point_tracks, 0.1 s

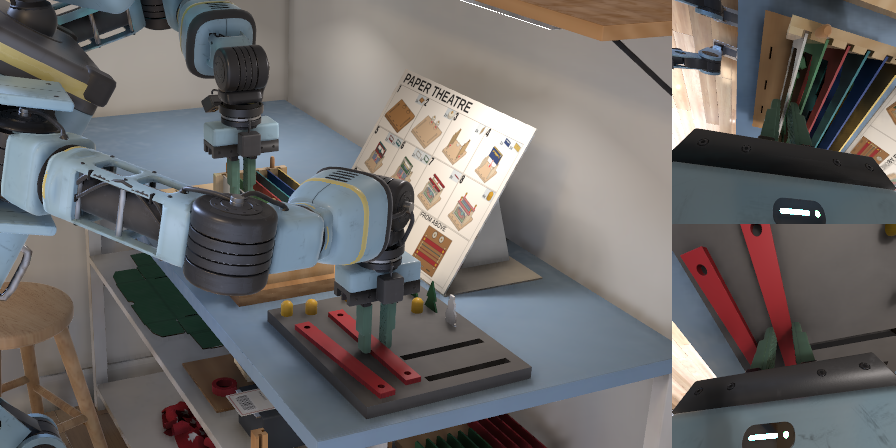R 55 164 1572, -3 93 37, 89 -15 44, 23. L -153 -49 1817, -3 93 37, 90 -14 42, 12. Base. Camera 1535, 3 -93 -36
0: (377.4, 261.1, 1.528)
1: (360.6, 342.6, 1.563)
2: (387.1, 336.7, 1.581)
10: (240.2, 121.8, 1.773)
11: (249.7, 191.7, 1.823)
12: (231.3, 194.3, 1.810)
base: (0.000, 0.000, 0.000)

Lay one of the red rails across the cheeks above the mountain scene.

0: (378.0, 250.0, 1.523)
1: (368.1, 330.4, 1.563)
2: (380.8, 327.7, 1.572)
10: (239.9, 111.0, 1.768)
11: (249.4, 181.4, 1.819)
12: (230.9, 183.9, 1.806)
